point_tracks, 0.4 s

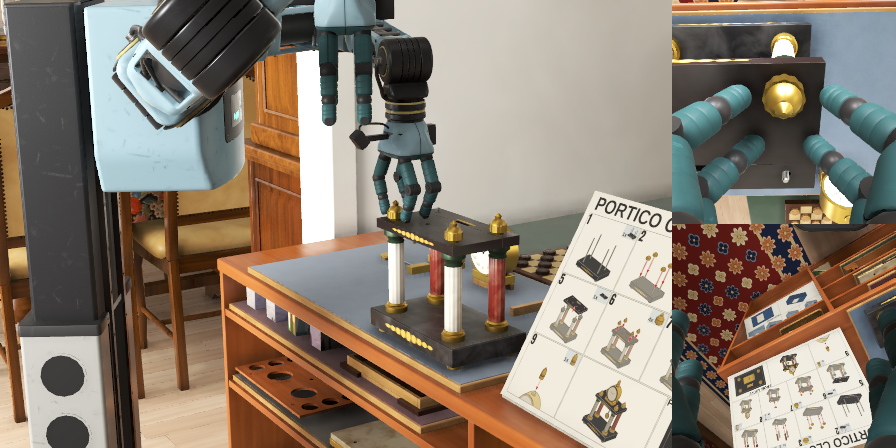R 12 -133 1238, 2 97 25, 1 -25 97, 112, tips 19 -66 131, 19 66 131, -19 66 131, -19 -66 131. L 106 -24 1681, 3 97 25, -47 -21 86, 41, tips 19 29 131, 19 -28 131, -19 -21 130, -19 21 131. Base. Camera 603, -2 -97 -25
0: (343.8, -7.9, 1.208)
1: (345.8, 111.9, 1.174)
2: (346.2, 94.6, 1.302)
3: (0.019, -0.066, 0.131)
4: (0.019, 0.066, 0.131)
5: (-0.019, 0.066, 0.131)
6: (-0.019, -0.066, 0.131)
10: (404.6, 127.7, 1.651)
11: (395.1, 202.8, 1.708)
12: (416.2, 210.8, 1.655)
13: (0.019, 0.029, 0.131)
14: (0.019, -0.028, 0.131)
15: (-0.019, -0.021, 0.130)
16: (-0.019, 0.021, 0.131)
base: (0.000, 0.000, 0.000)

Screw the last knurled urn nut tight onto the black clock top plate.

0: (344.0, -7.8, 1.208)
1: (345.9, 112.0, 1.174)
2: (346.3, 94.7, 1.301)
10: (404.5, 122.4, 1.649)
11: (395.6, 198.0, 1.704)
12: (415.4, 205.4, 1.655)
13: (0.019, 0.026, 0.131)
14: (0.019, -0.026, 0.131)
15: (-0.019, -0.026, 0.131)
16: (-0.019, 0.026, 0.131)
